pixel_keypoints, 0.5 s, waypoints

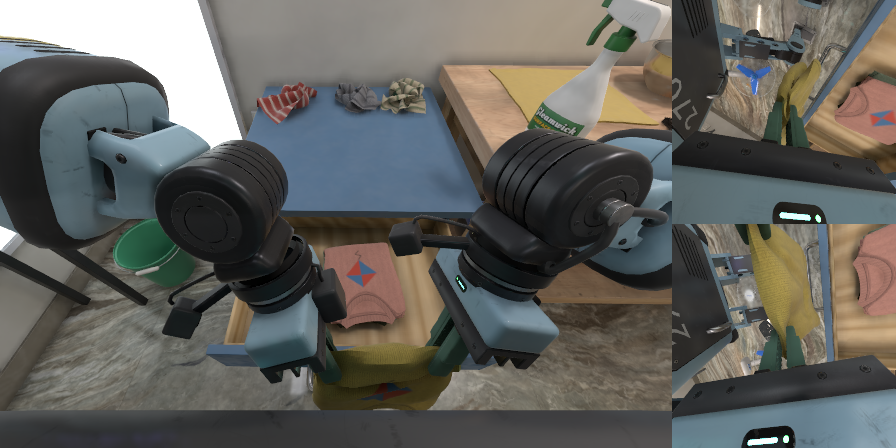R 113 149 291, -22 85 48, -3 -50 87, 8. L -7 152 285, 32 82 47, -3 -49 87, 8. Base. Head 0 52. Camera 569, 0 -62 -79

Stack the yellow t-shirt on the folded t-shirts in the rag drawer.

R631573657592697626586673606 L455586659493681608494707628
